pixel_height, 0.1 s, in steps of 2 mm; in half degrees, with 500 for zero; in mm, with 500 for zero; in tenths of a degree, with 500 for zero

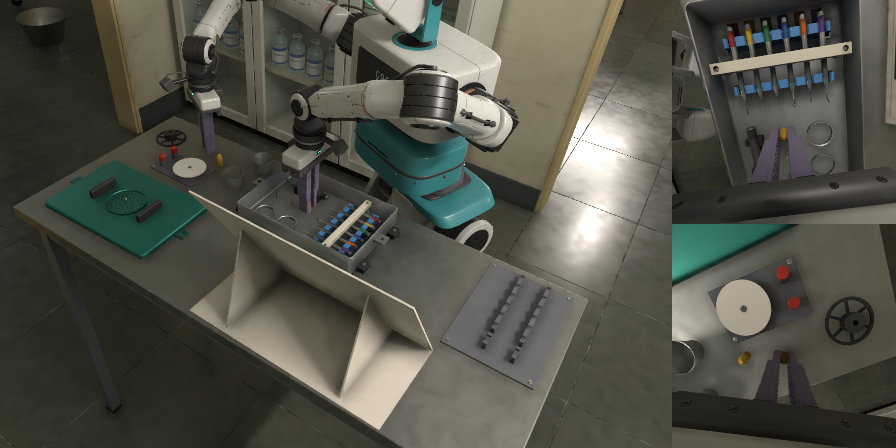R -283 843 1246, 0 100 0, -45 0 89, 13. L -21 835 1016, 0 100 0, -55 0 -83, 13. Base. Camera 1714, 3 66 75, 100 -5 0

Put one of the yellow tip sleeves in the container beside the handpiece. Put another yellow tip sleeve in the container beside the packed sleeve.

R208144435500500500487 L307204437500500500488 B500500500
